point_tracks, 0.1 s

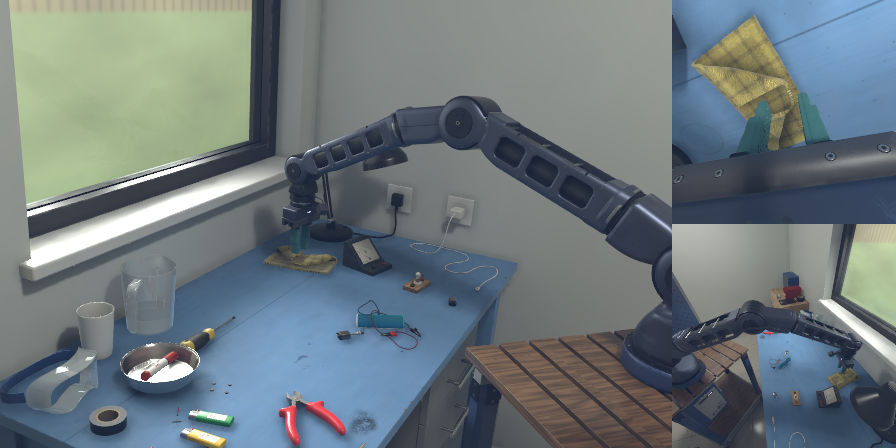R -99 63 1928, -6 94 33, -57 24 -79, 32. Camera 1506, 6 -94 -32
0: (301.0, 204.3, 1.889)
1: (304.5, 243.4, 1.949)
2: (293.2, 248.3, 1.908)

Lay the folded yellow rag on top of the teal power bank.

0: (303.3, 203.1, 1.888)
1: (308.2, 242.8, 1.945)
2: (294.1, 246.7, 1.910)
